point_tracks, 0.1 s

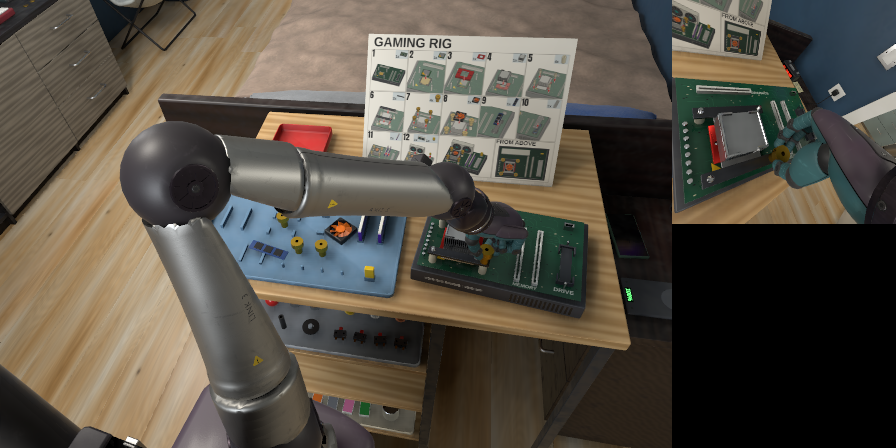R 255 45 841, 8 68 73, 90 -37 25, 15, tips 14 32 124, 25 61 124, 6 63 124, -10 40 63, -21 39 57. Base. Camera 774, -8 -68 -73
0: (496.2, 199.0, 0.753)
1: (476.5, 253.1, 0.836)
2: (493.2, 245.3, 0.845)
3: (0.014, 0.032, 0.124)
4: (0.025, 0.061, 0.124)
5: (0.006, 0.063, 0.124)
6: (-0.010, 0.040, 0.063)
7: (-0.021, 0.039, 0.057)
base: (0.000, 0.000, 0.000)

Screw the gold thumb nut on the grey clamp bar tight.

0: (496.6, 198.0, 0.753)
1: (479.6, 249.4, 0.840)
2: (490.9, 247.0, 0.842)
3: (0.020, 0.068, 0.107)
4: (0.021, 0.044, 0.119)
5: (0.005, 0.045, 0.116)
6: (-0.010, 0.040, 0.061)
7: (-0.020, 0.040, 0.055)
